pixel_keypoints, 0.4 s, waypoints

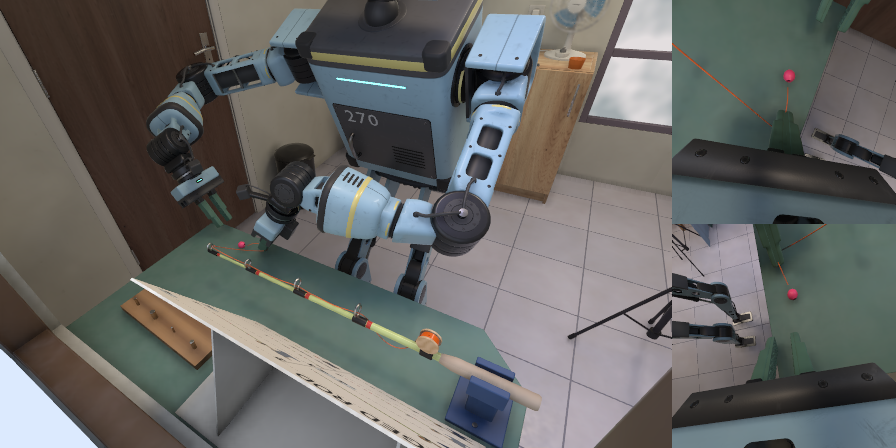R -284 -12 891, 53 81 25, -53 54 -65, 20. L -167 49 830, -41 60 69, 39 -57 73, 0. Base. Camera 562, -5 -79 -61

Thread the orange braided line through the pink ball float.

R356431500 L442481503429525503425533503 B500500500
